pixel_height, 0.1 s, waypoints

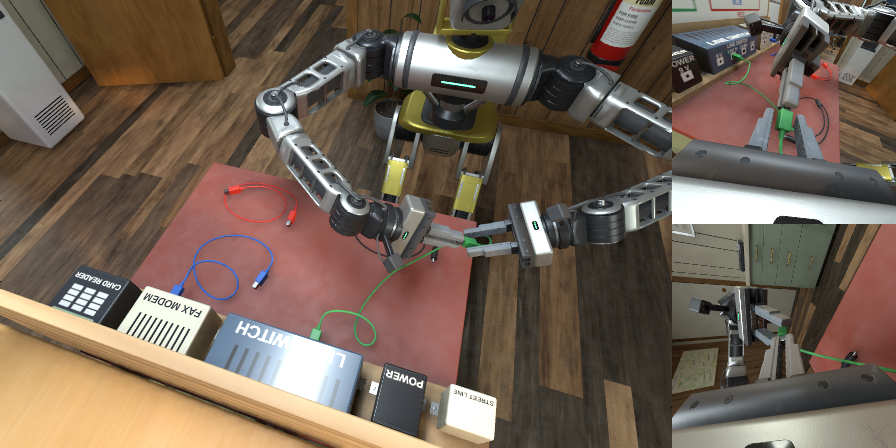R 201 576 364, 94 35 -5, -35 89 -29, 7. L 236 584 360, -94 34 5, 5 0 100, 30. Base. Camera 702, -3 82 57, 100 4 0

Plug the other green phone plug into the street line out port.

R453238124533512498493 L471242116500500500470 B500500500
